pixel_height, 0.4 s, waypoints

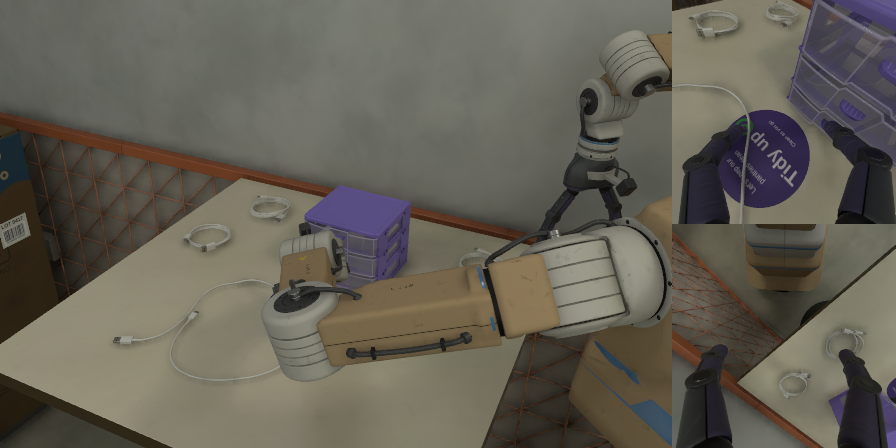R 407 562 972, 0 100 0, -95 0 -32, 126, tips 0 -74 146, 0 74 147. L -44 714 1056, -13 66 74, 94 -15 30, 95, tips 0 56 146, 0 -56 147. Camera 750, 0 49 87, 100 -1 0

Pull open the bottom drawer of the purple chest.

R578235188 L308283032500500500501t500500500i500500500
